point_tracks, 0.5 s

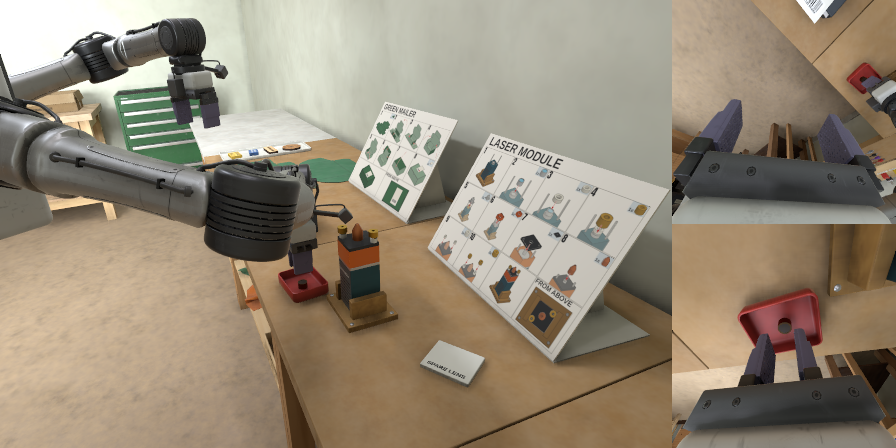R -73 81 901, 6 91 41, 35 36 -86, 27. L -314 -236 988, 6 91 40, 77 21 -60, 94. Base. Camera 495, -6 -91 -40
0: (293.9, 208.5, 0.852)
1: (296.5, 257.2, 0.922)
2: (302.9, 267.2, 0.881)
10: (186.2, 62.8, 0.939)
11: (211.9, 120.8, 0.954)
12: (182.5, 117.2, 1.022)
base: (0.000, 0.000, 0.000)

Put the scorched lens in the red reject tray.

0: (275.9, 139.7, 0.809)
1: (276.4, 191.6, 0.905)
2: (290.5, 209.4, 0.809)
10: (186.2, 62.8, 0.939)
11: (211.8, 120.8, 0.954)
12: (182.4, 117.2, 1.022)
